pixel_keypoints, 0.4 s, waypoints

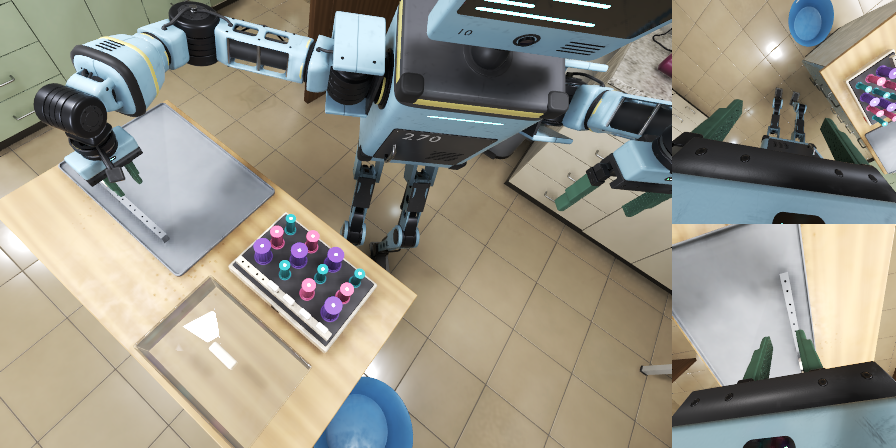R -446 -85 730, -12 46 88, -62 66 -42, 34. L 417 -30 542, -13 46 88, -99 -7 -11, 110. Base. Camera 1692, 13 -46 -88

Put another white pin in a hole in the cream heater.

R229361546275403542251427543 L835400501722466501796475501 B500500500
